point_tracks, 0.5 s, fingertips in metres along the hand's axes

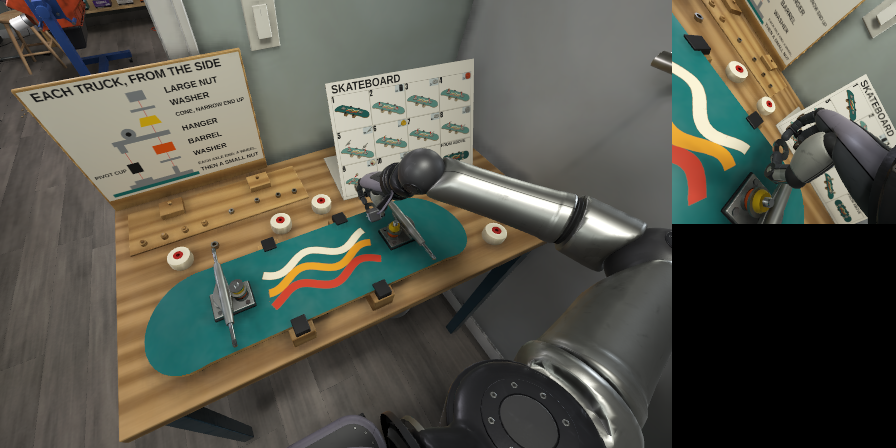R 72 -33 652, 2 61 80, -52 -67 52, 12, tips 14 22 91, 15 55 92, 5 37 53, -8 36 47. Base. Head -25 52. Camera 635, 0 -62 -79
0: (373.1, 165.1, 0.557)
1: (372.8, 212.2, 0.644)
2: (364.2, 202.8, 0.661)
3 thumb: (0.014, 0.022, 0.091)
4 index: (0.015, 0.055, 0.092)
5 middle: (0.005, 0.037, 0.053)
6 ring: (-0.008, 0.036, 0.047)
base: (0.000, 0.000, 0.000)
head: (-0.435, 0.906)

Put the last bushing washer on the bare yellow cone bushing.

0: (402.8, 179.1, 0.553)
1: (398.0, 222.6, 0.644)
2: (391.0, 213.0, 0.659)
3 thumb: (0.013, 0.023, 0.090)
4 index: (0.015, 0.051, 0.090)
5 middle: (0.005, 0.038, 0.054)
6 ring: (-0.008, 0.036, 0.048)
